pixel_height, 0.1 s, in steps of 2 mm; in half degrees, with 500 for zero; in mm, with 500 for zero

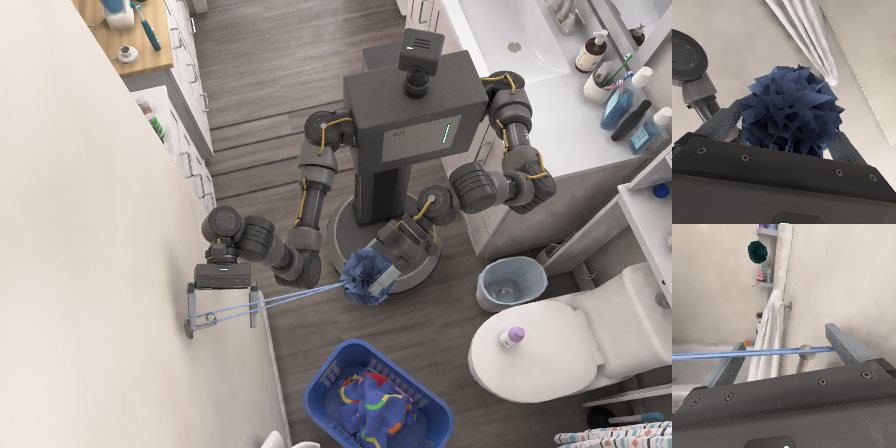R -266 1060 225, 8 12 -99, -92 -37 -12, 110. L 28 1078 332, -72 38 -59, 26 -65 -72, 106. Camera 2559, -3 92 38, 100 4 0

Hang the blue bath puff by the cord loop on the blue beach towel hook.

R218323743502507484500 L363271739490500497491
